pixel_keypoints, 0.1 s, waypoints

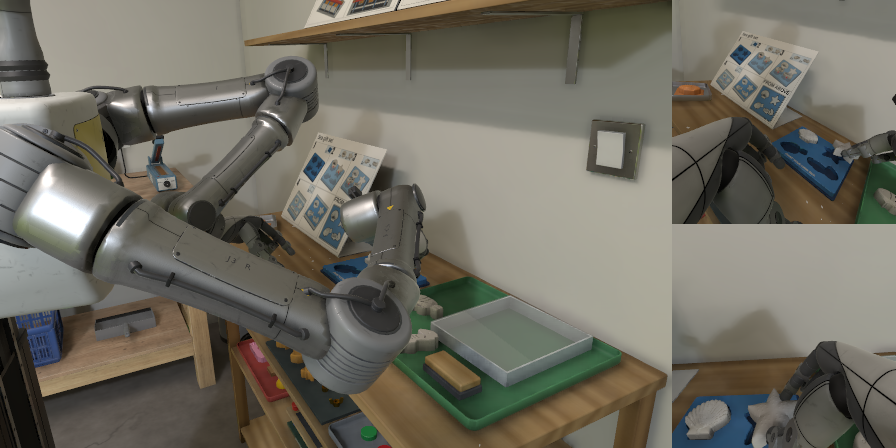R 132 76 1067, -11 54 83, 98 -9 19, 18, tips 15 28 134, 16 75 135, 7 49 68, -11 47 60. L -103 66 984, 76 64 11, -12 31 -94, 42, tips 12 -10 134, 16 -91 136, 7 -47 80, -11 -43 71. Base. Camera 480, -4 -95 -31

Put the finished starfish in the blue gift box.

R574506521555550520565549518t501511498i501489498m500499501r500500500 L401490500444558497451538503t499502500i500499500m500500500r500500500 B500501500
